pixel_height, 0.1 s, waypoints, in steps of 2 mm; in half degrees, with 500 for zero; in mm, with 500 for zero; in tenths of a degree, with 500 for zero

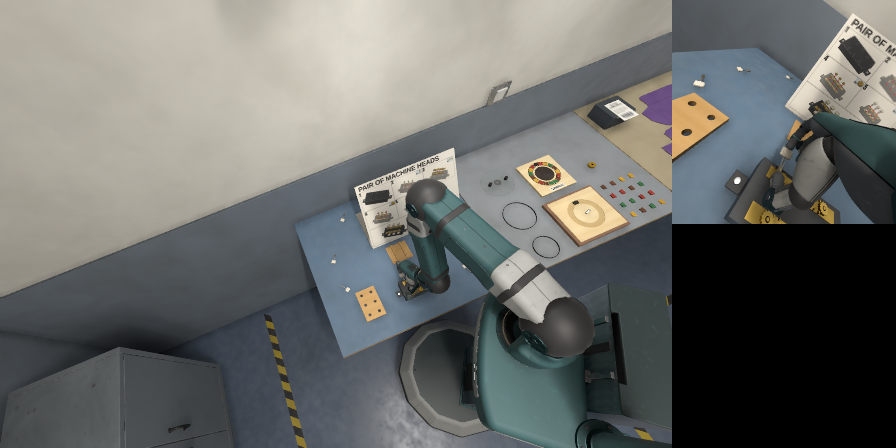R 107 1160 387, -14 99 -9, -37 3 93, 25, tips 16 20 106, 16 74 107, 6 45 63. Base. Camera 1205, -12 87 49, 99 13 0

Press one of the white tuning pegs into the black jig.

R402279018500502501485t500504499i500496499m500500500 B500500500
